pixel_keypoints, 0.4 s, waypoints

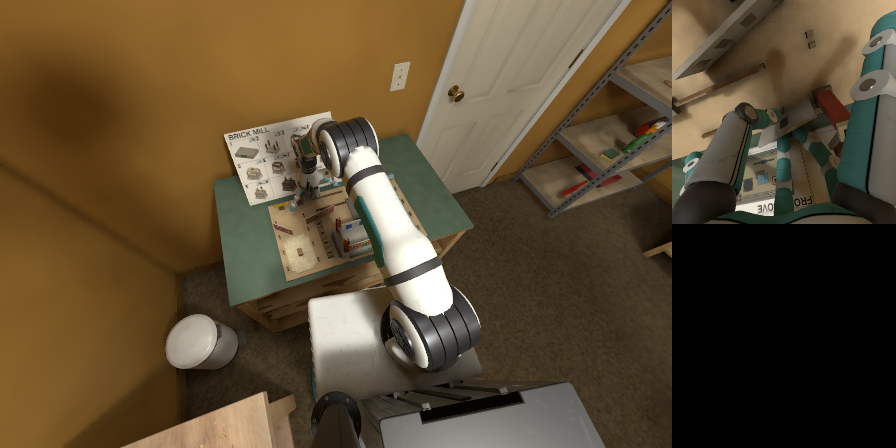R -104 -133 1095, 0 51 86, -55 -72 42, 20, tips 0 -18 146, 113 -37 129, 11 15 147, -11 15 147, -112 -36 130. Base. Camera 920, 0 -51 -86

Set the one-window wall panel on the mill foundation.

R472424500476456503473450498t500505500i500500500m496494500r504495500l500500500 B500500500
